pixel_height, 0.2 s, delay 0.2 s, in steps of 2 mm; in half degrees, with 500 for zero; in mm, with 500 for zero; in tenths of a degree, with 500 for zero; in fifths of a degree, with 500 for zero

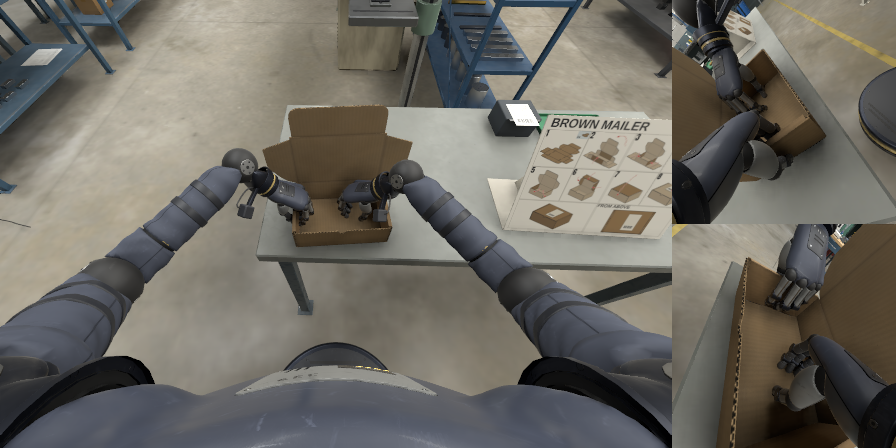R 51 623 409, 1 100 -1, -91 1 43, 27, tips 13 26 124, 22 67 125, 4 69 125, -12 70 122, -27 72 109. L -109 610 384, -5 100 -1, -100 -5 -4, 4, tips 15 -39 123, 22 -58 125, 4 -58 124, -12 -59 120, -28 -56 110. Base. Head 0 59. Camera 1440, 0 85 52, 100 0 0

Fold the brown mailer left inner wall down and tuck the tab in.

R354216406500500499506t502498500i498509501m500501501r500500500l500500500 L296219415500500500504t500503500i500497500m500498500r500497500l500498500 B500500500 E500500
